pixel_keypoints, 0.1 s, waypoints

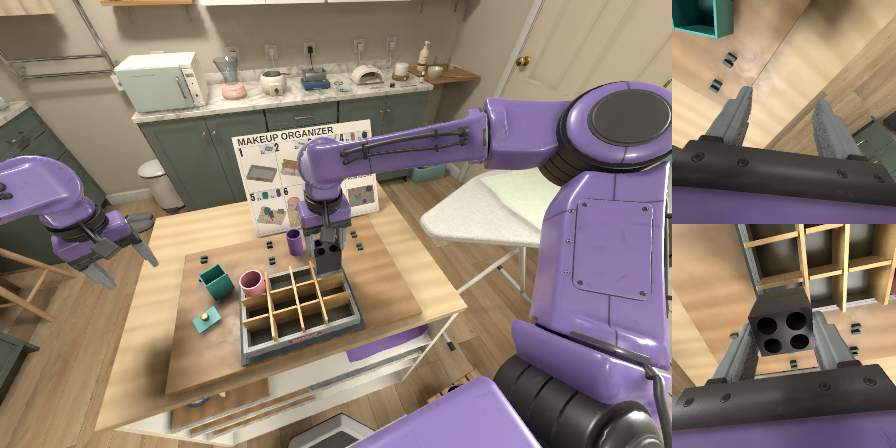R -23 49 543, 0 70 71, -96 21 -20, 58. L -415 93 494, 0 70 72, -72 50 -49, 66. Base. Camera 586, 0 -70 -71

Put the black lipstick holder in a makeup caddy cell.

R487474511503528508474539512 L253507501271587501319549500 B501500500
